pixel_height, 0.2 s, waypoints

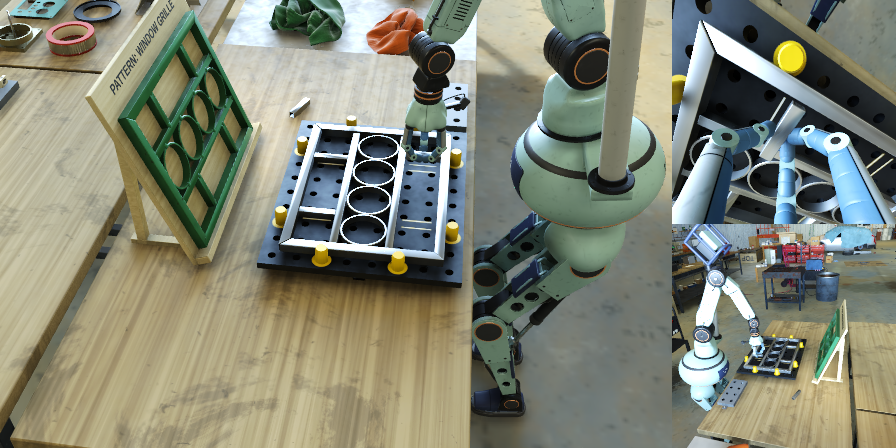R 185 1017 1368, 0 100 0, -14 0 -99, 10, tips 0 -18 147, 6 9 143, -6 9 142. Base. Camera 1098, 0 67 75, 100 1 0

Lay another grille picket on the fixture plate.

R422155081500500499490t500516492i491490493m509490493 B500500500
